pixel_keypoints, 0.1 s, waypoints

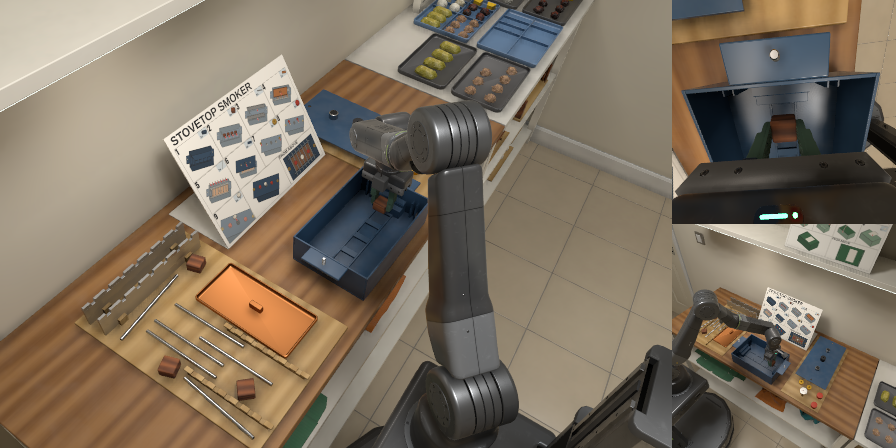R 115 -54 1348, -6 66 75, 83 46 -33, 33. Base. Camera 1036, 7 -66 -75

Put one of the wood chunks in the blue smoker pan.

R551420509537466507551478510 B500500500
